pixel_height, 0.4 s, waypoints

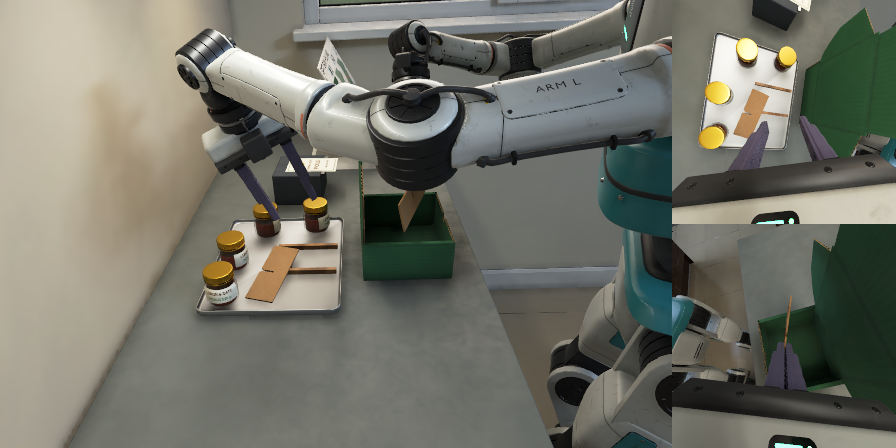R 124 384 786, -1 84 -55, -91 22 35, 2. L -90 361 688, 30 92 26, 90 -36 25, 58. Base. Camera 523, -2 51 86, 100 5 0

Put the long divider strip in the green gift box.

R401184128506462522498 L279213116495550534500 B500500500
